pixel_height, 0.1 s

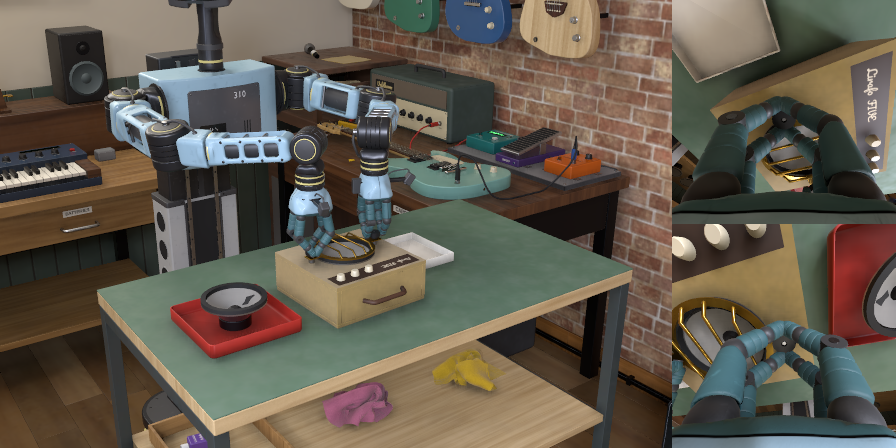R -60 647 1564, 0 100 0, -93 0 -37, 0, tips 19 -4 129, 19 3 129, -19 5 130, -19 -3 129. L 75 648 1660, 0 100 0, 25 0 -97, 0, tips 19 1 129, 19 -7 131, -19 -4 131, -19 6 131. Base. Camera 770, 0 36 93, 100 1 0

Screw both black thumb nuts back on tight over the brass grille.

R310247124500579500500t500512493i500481489m500480488r500519488 L373229123500580500500t499487493i500523486m500523486r500476486 B500500500
